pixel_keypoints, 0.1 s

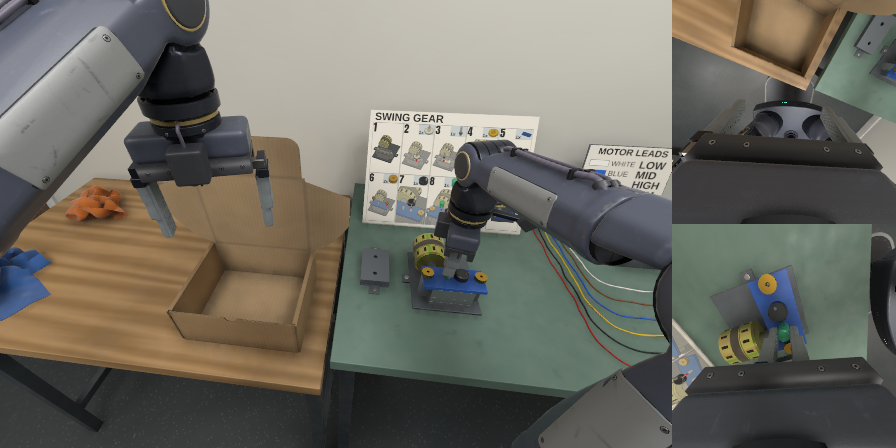R 224 83 588, 0 77 64, -35 60 -72, 16. L -147 -5 375, 0 77 64, 98 -11 14, 110. Base. Camera 535, 0 -77 -64

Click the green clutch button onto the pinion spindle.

R627496510611561498610571518 L353353500 B500500500
